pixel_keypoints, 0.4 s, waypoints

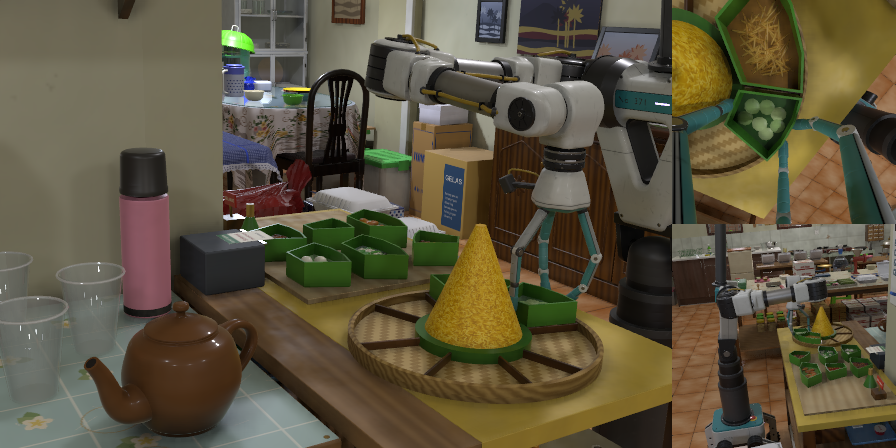R 333 112 1255, -1 96 28, 83 -15 53, 69, tips 0 -84 197, 16 8 199, -18 9 199. Base. Camera 463, 3 -97 -25

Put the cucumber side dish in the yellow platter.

R720495500686618494738596506t500490501i516510500m484509500
